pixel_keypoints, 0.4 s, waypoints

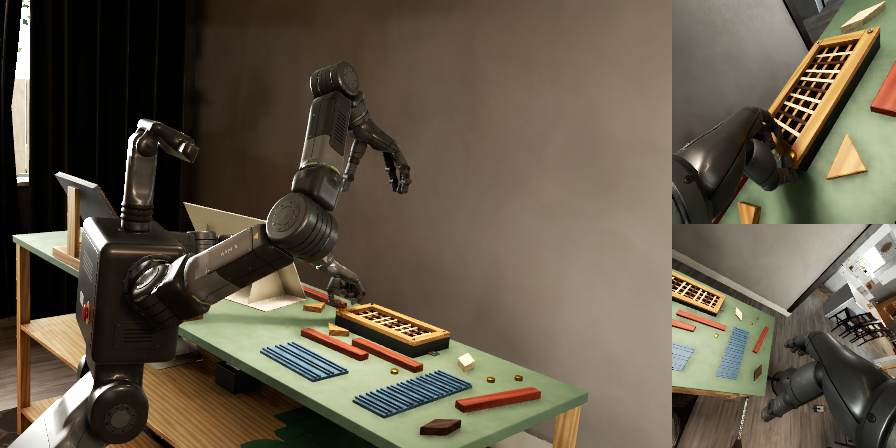R 71 -75 1517, -8 98 19, 90 -1 43, 96, tips 15 -12 123, 21 106 124, 4 106 125, -13 107 122, -28 104 102. L 28 238 2210, 1 98 21, -98 6 -21, 14, tips 17 -26 106, 18 -68 108, 6 -44 74, -10 -41 66, -21 -39 60. Base. Camera 1572, 7 -98 -19

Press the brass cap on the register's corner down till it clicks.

R540352500t500500500 L509565501507626502518623502t500500501i500500500m500500500r500500500l500500500 B500500500
